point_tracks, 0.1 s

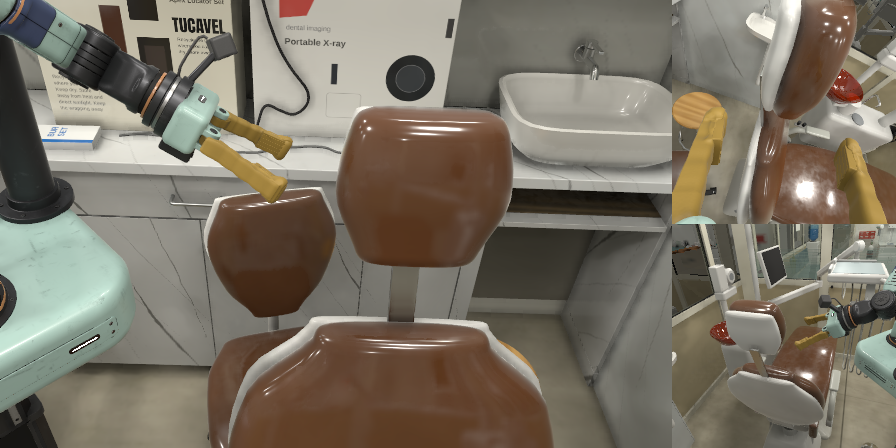R -67 -66 697, 84 47 28, 1 49 -87, 100. Camera 1678, 5 -78 -63
0: (178.1, 109.0, 0.664)
1: (278.6, 144.4, 0.750)
2: (271.0, 188.0, 0.645)

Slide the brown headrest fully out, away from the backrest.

done
